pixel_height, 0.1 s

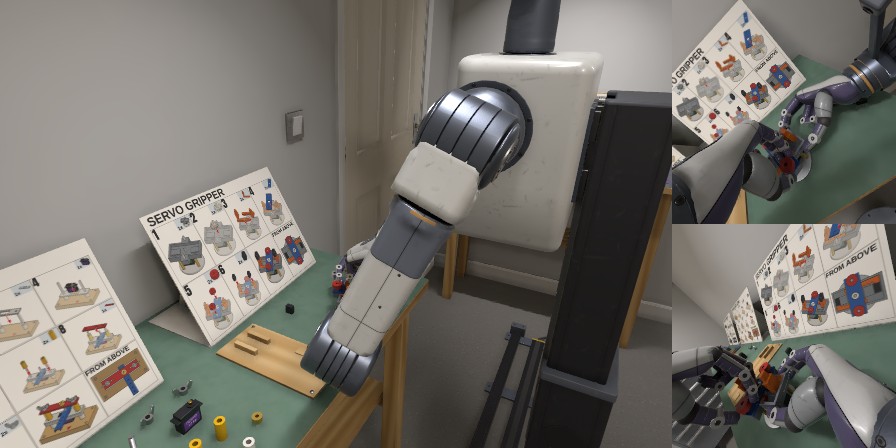R 37 544 907, -15 26 -95, -99 1 16, 47, tips 15 15 124, 24 77 125, 6 77 125, -10 43 56, -22 42 51. L 64 517 855, 0 100 0, 83 0 -56, 20, tips 15 -29 124, 24 -64 125, 6 -64 125, -9 -40 66, -21 -39 59. Base. Camera 596, 0 39 92, 100 1 0

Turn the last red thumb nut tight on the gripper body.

R353282052500500500485t500514498i499492499m500495499r500499500l500500500 L366284079500507500496t501498500i499500500m500501500r500500500l500500499 B500500500
